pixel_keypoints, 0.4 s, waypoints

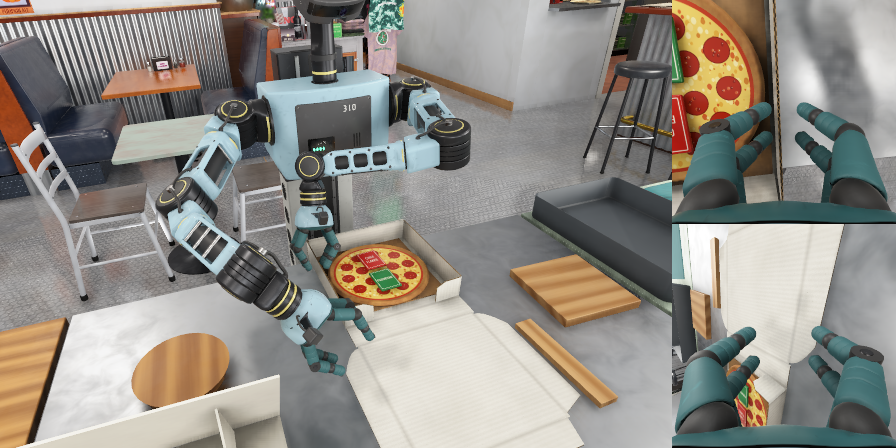R 22 204 727, 70 60 40, -65 76 -1, 57, tips 18 -37 131, 19 37 131, -19 37 131, -19 -37 131. L -47 88 1002, 3 99 15, -96 7 -29, 26, tips 19 21 131, 19 -21 131, -19 -21 131, -19 21 131. Base. Camera 622, -5 -87 -50

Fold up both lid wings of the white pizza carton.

R460625500527652500496708500t500500500i500500500m500500500r500500500 L478482503471560504487557502t500495498i500507498m500506498r500493498 B500500500
